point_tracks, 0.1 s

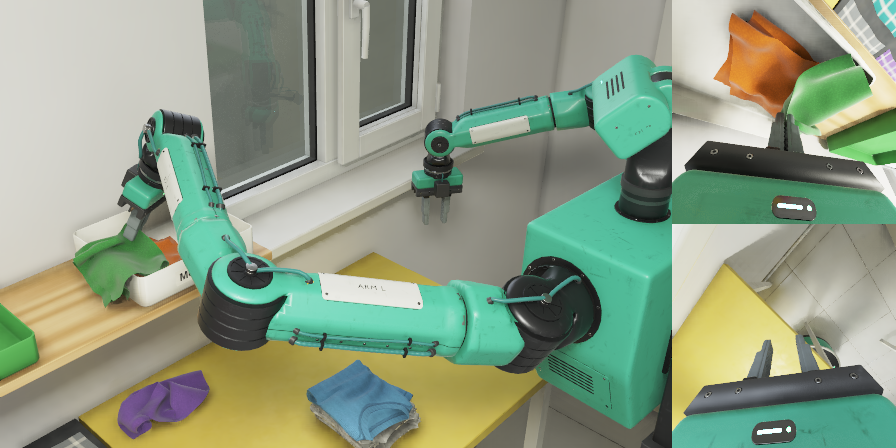R 236 -15 1988, 0 87 49, 98 -10 18, 34. L -345 12 1412, -44 73 52, -34 41 -85, 2. Base. Camera 1907, 0 -87 -49
0: (436.7, 171.7, 1.929)
1: (422.8, 218.1, 1.983)
2: (444.5, 215.8, 1.993)
10: (155.2, 176.6, 1.349)
11: (128.3, 232.8, 1.402)
12: (135.4, 227.4, 1.421)
base: (0.000, 0.000, 0.000)

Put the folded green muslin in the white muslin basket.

10: (161.1, 176.4, 1.366)
11: (134.8, 232.0, 1.419)
12: (141.2, 227.3, 1.436)
